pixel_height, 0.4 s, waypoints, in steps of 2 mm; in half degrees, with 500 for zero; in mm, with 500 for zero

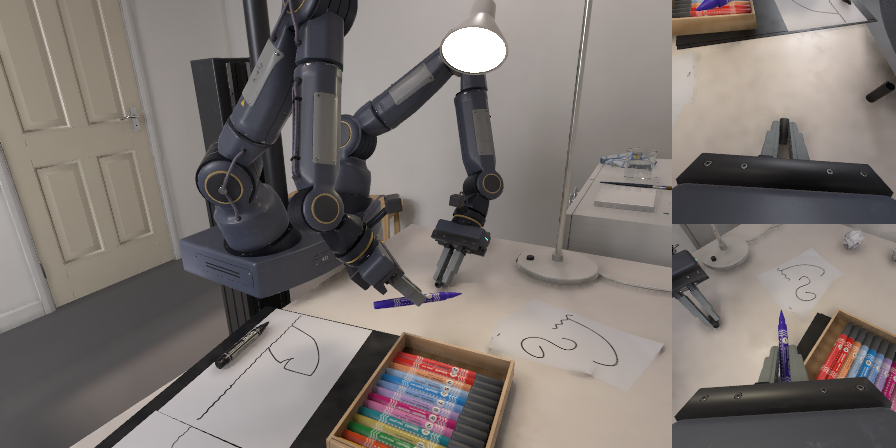R 107 349 610, 67 73 10, 15 0 -99, 13. L 201 421 800, -49 74 -46, -68 0 73, 12. Camera 1179, -2 34 94, 100 7 0

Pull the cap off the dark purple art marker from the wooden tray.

R431319411499543500487 L442276379500500500488
